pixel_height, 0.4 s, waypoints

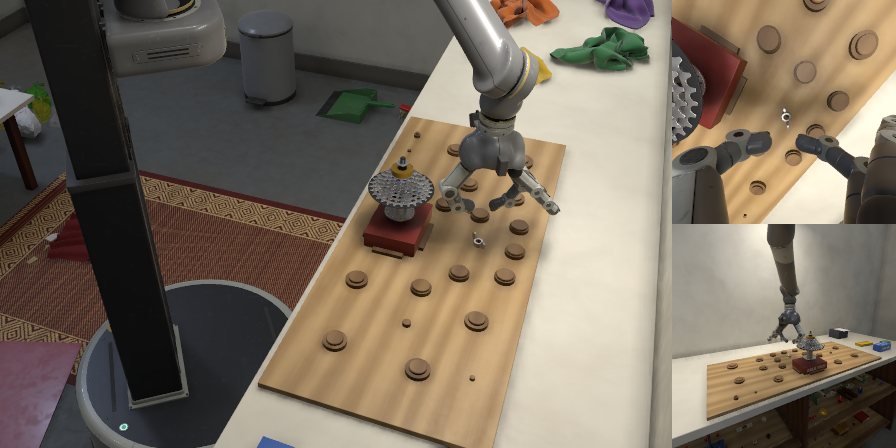R 263 824 1042, -1 100 1, 99 1 13, 27, tips 0 -26 158, 30 122 160, 0 24 160, -30 124 157. Base. Camera 924, 0 64 77, 100 1 0

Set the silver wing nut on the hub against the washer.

R481229048499472498501t500500500i500503497m500500500r500501500 B500500500
